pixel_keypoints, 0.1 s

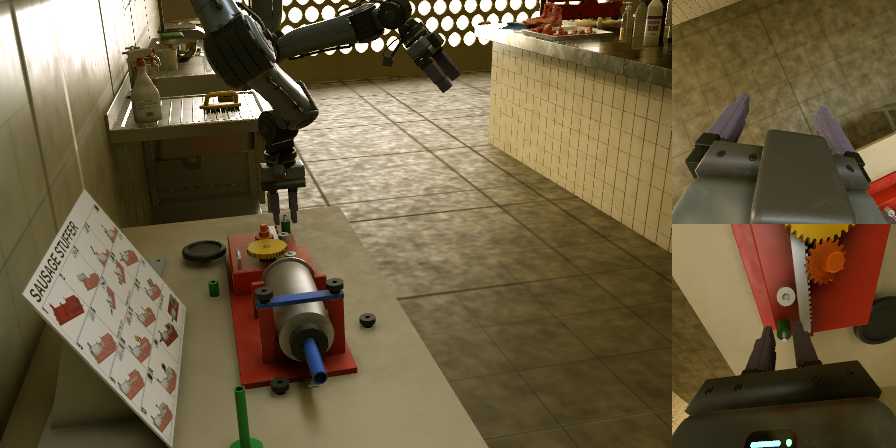R -113 -15 1522, 4 93 37, -98 11 -17, 28. L 276 -351 1666, 65 75 13, -34 45 -83, 94. Base. Camera 643, -4 -93 -37

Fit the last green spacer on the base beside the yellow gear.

R444387491 L580226500 B500500500
